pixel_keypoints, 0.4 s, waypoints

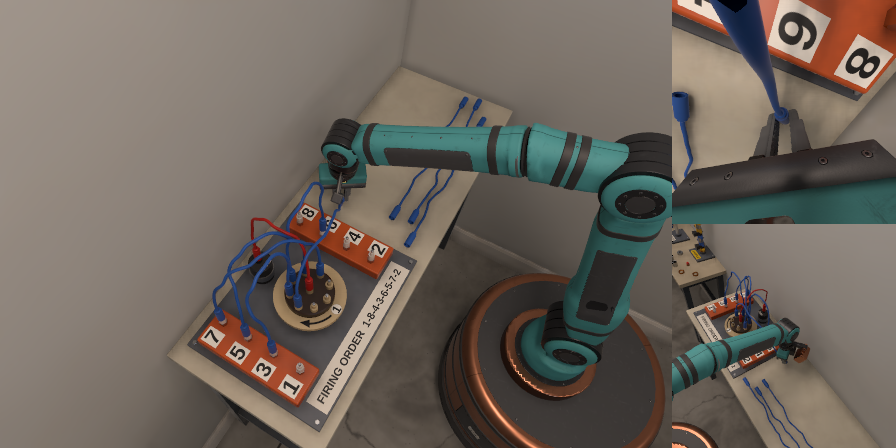R 13 -72 1207, -3 45 89, -100 5 -5, 16. Camera 1014, 2 -54 -84

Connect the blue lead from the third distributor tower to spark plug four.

R516397452515461429506459433
